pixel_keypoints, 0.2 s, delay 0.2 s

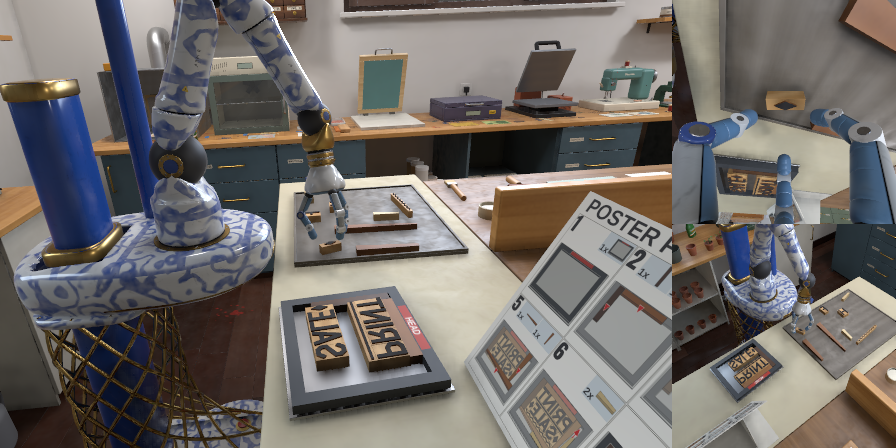R -10 16 961, 15 98 15, 98 -13 -13, 68, tips 0 -42 146, 36 21 147, -37 21 147. Base. Camera 452, -4 -92 -39

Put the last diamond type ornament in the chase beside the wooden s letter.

R488447510479528510513522511t500503500i497499500m503498500 B500500500
